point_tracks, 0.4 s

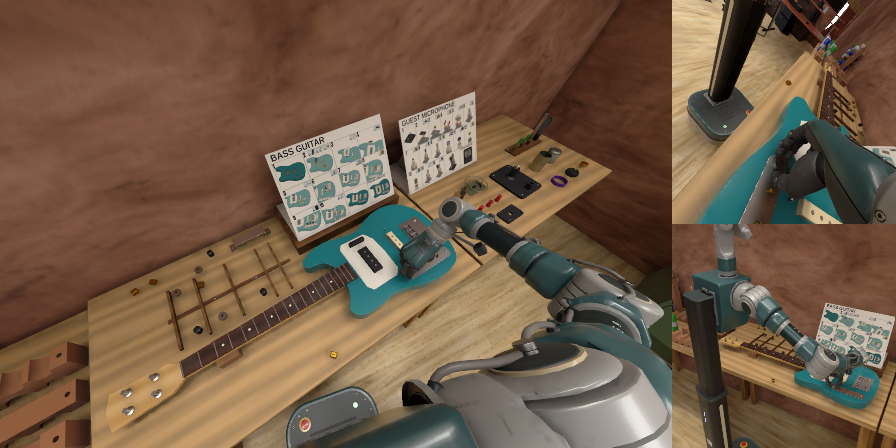R 236 143 764, 0 59 80, -83 44 -33, 22, tips 15 29 125, 24 65 126, 6 65 126, -10 40 66, -22 39 60. Base. Head -17 53. Camera 770, 0 -60 -80
0: (423.5, 249.8, 0.667)
1: (417.1, 266.3, 0.771)
2: (407.2, 273.2, 0.757)
3: (0.015, 0.029, 0.125)
4: (0.024, 0.065, 0.126)
5: (0.006, 0.065, 0.126)
6: (-0.010, 0.040, 0.066)
7: (-0.022, 0.039, 0.060)
base: (0.000, 0.000, 0.000)
head: (-0.301, 0.921)

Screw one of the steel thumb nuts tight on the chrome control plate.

0: (423.9, 249.8, 0.668)
1: (415.9, 268.7, 0.767)
2: (409.5, 270.9, 0.762)
3: (0.016, 0.042, 0.121)
4: (0.023, 0.056, 0.124)
5: (0.006, 0.058, 0.123)
6: (-0.010, 0.040, 0.063)
7: (-0.021, 0.039, 0.058)
head: (-0.303, 0.921)
